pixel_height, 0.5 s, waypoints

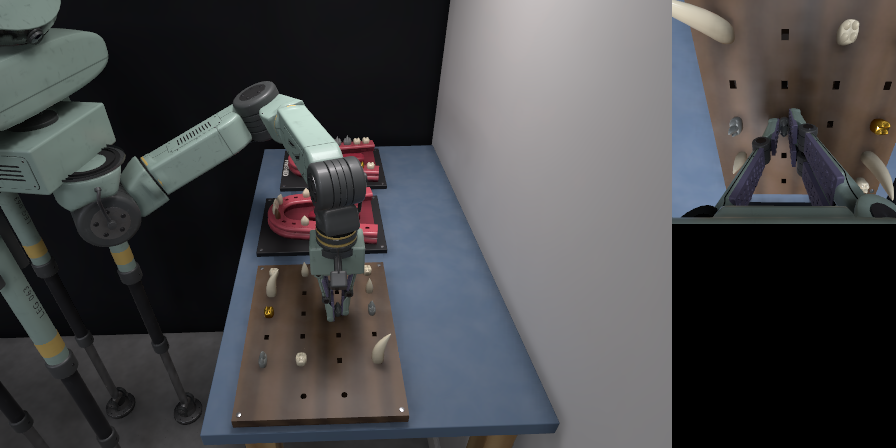R -4 565 528, 0 100 0, -100 0 -3, 12. Camera 584, -1 59 80, 100 1 0

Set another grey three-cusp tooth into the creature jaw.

R336283065501503500488
